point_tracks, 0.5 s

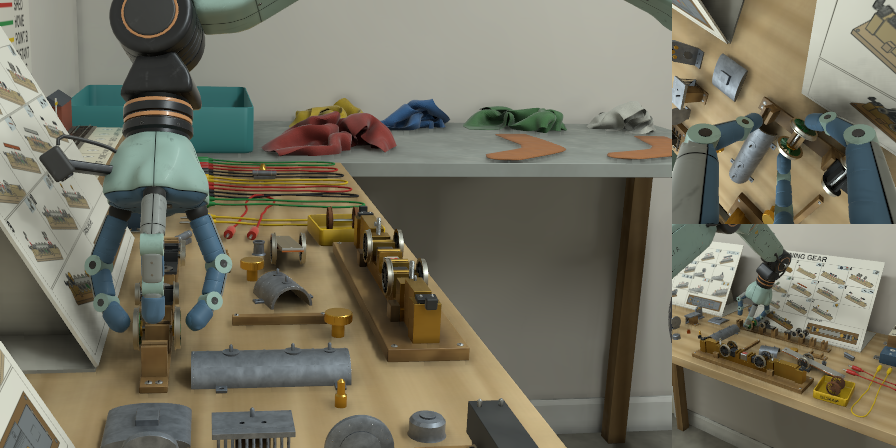R -149 73 796, 3 98 -21, -12 21 97, 56, tips 0 -36 146, 31 18 147, -31 18 146. Base. Camera 304, 3 -97 -23
0: (156.7, 171.0, 0.821)
1: (152.4, 304.8, 0.759)
2: (158.1, 316.0, 0.833)
3: (0.000, -0.036, 0.146)
4: (0.031, 0.018, 0.147)
5: (-0.031, 0.018, 0.146)
base: (0.000, 0.000, 0.000)

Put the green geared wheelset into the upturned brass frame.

0: (156.8, 170.9, 0.821)
1: (153.0, 305.7, 0.765)
2: (157.8, 315.1, 0.827)
3: (0.000, -0.034, 0.146)
4: (0.023, 0.014, 0.147)
5: (-0.025, 0.014, 0.147)
